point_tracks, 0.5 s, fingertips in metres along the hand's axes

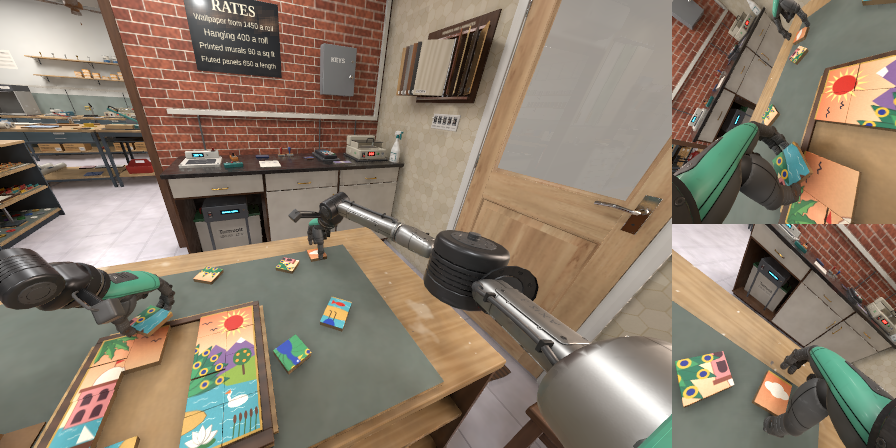R -65 79 747, -5 89 46, -36 -45 82, 73, tips 15 3 125, 24 90 126, 6 91 126, -10 40 66, -21 39 60. L -389 192 462, -22 84 49, -29 42 -86, 52, tips 15 -14 124, 24 -82 126, 6 -80 126, -10 -41 58, -21 -40 52. Base. Camera 468, 5 -88 -47
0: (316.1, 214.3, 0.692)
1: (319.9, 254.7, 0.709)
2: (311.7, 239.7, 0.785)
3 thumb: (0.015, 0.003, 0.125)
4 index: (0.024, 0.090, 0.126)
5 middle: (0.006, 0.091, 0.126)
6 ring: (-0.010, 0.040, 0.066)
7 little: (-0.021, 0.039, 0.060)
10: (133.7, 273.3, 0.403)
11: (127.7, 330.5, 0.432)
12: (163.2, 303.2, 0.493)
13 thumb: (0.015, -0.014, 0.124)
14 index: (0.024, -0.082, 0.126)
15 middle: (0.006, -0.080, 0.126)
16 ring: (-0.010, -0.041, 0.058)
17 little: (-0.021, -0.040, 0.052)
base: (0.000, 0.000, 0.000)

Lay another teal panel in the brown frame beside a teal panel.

0: (316.1, 214.3, 0.692)
1: (319.9, 254.7, 0.709)
2: (311.7, 239.7, 0.786)
3 thumb: (0.015, 0.002, 0.125)
4 index: (0.024, 0.091, 0.126)
7 little: (-0.021, 0.039, 0.059)
10: (102.0, 339.5, 0.293)
11: (111.9, 387.3, 0.348)
12: (157.2, 367.7, 0.376)
13 thumb: (0.015, -0.021, 0.124)
14 index: (0.023, -0.081, 0.126)
15 middle: (0.006, -0.074, 0.125)
16 ring: (-0.010, -0.042, 0.056)
17 little: (-0.021, -0.041, 0.052)
